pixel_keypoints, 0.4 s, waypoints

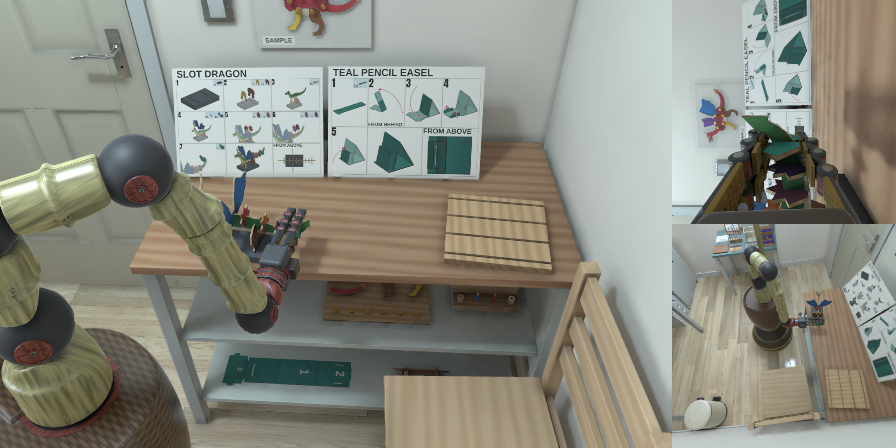R -94 -3 1347, 24 -66 71, 6 74 67, 34. Base. Camera 1691, -4 -76 -65

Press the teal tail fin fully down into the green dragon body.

R446550501459486504461508500 B500500500
